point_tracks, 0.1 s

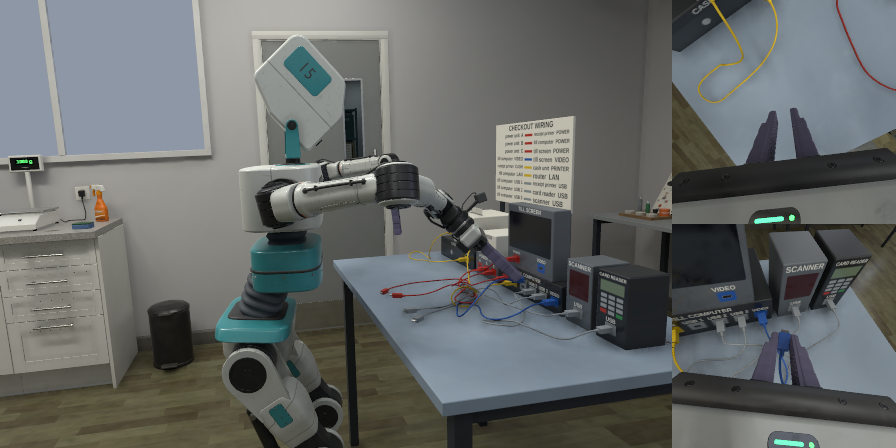R 449 127 1167, 72 69 -7, -23 15 -96, 19. L 231 26 1733, 15 98 13, -20 16 -97, 22. Base. Camera 444, -5 -99 -15
0: (477.8, 240.7, 1.176)
1: (512.4, 271.5, 1.186)
2: (514.5, 275.5, 1.149)
10: (392.7, 198.2, 1.717)
11: (396.5, 230.9, 1.712)
12: (397.3, 229.0, 1.753)
base: (0.000, 0.000, 0.000)

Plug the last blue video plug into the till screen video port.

0: (477.3, 235.3, 1.202)
1: (508.6, 264.5, 1.225)
2: (511.4, 266.3, 1.205)
10: (392.7, 198.2, 1.717)
11: (396.5, 230.9, 1.712)
12: (397.4, 229.0, 1.753)
